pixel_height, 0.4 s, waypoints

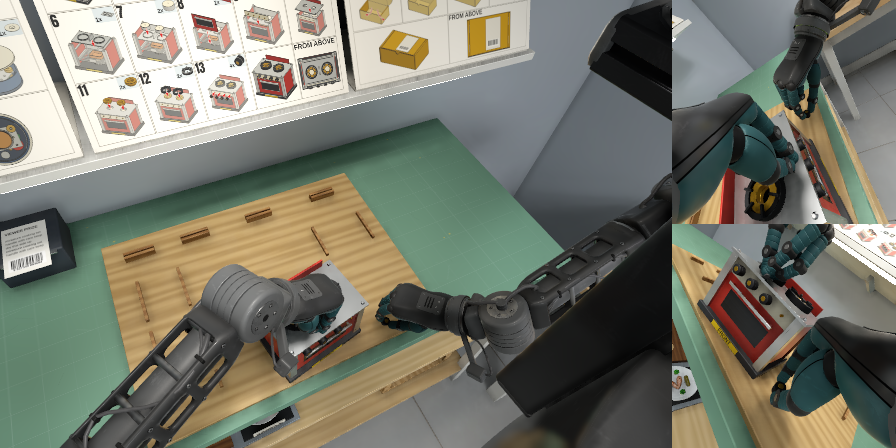R 159 735 353, -28 93 22, -86 -35 36, 3, tips 15 33 124, 16 59 126, 7 43 68, -10 41 60. L 28 657 303, 4 100 4, -77 5 -64, 0, tips 16 -42 123, 23 -50 125, 7 -49 125, -10 -42 58. Base. Camera 798, 7 79 61, 100 -9 0

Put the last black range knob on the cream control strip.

R394324075532489511497t501507498i501495498m500500500r500499500 L318328127500500500500t500495499i500502498m499502499r500500500 B500500500
